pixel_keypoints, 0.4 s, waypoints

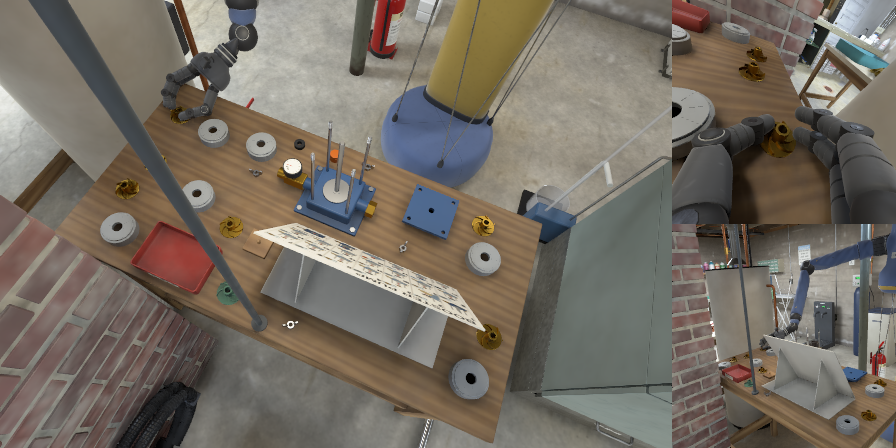R -432 -318 1073, -70 71 8, -72 -69 -6, 25, tips 0 -24 176, 15 23 178, -15 24 178. Base. Camera 900, 6 -41 -91

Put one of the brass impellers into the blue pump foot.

R372275499350335499336314499t500499500i500500500m500499500 B500500500
